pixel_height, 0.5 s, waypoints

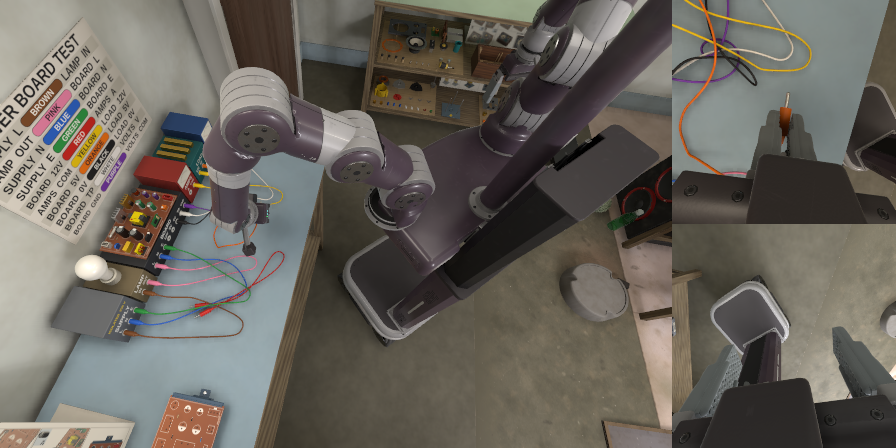R 529 646 763, 0 100 0, 97 0 24, 94. L -188 751 404, 3 87 50, 100 0 -5, 11. Base. Camera 872, 3 90 44, 100 -4 0

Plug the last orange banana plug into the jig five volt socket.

R502094226500500500500 L234216118499435500489 B500500500
